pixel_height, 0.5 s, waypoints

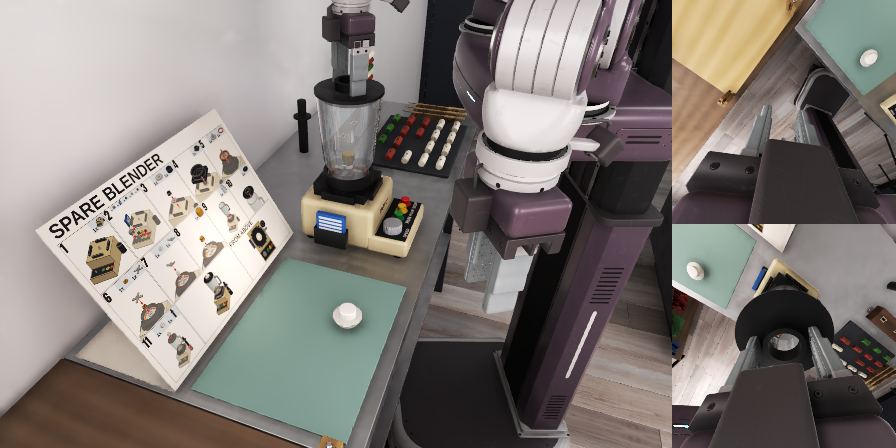R 21 310 870, -1 100 -1, -41 0 91, 64. L 145 322 347, 0 100 1, -18 -1 98, 32. Base. Camera 632, 0 58 81, 100 1 0

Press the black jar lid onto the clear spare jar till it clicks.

R347074336500500500499 L487284309500500500500 B500500500
